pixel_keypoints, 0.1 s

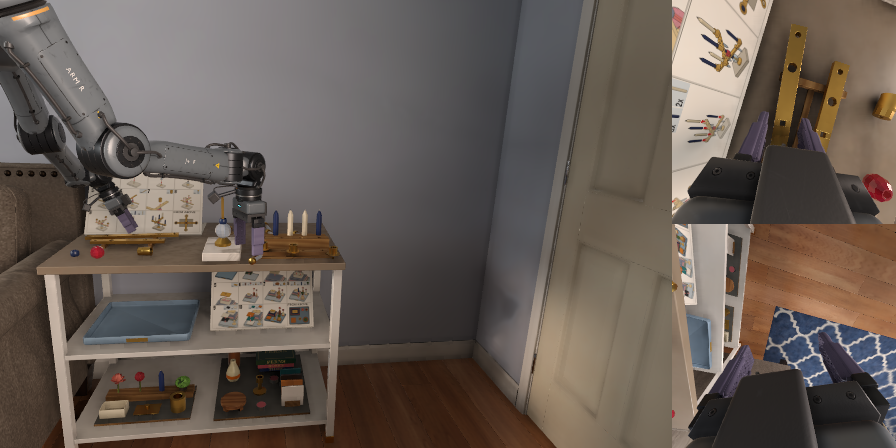R -230 55 1160, -5 97 24, 59 22 -78, 94. L -736 12 1594, 40 85 34, 29 24 -93, 44. Base. Camera 1225, 5 -97 -24

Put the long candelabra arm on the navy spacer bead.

R412463500 L280466503297513503300506503 B500500500
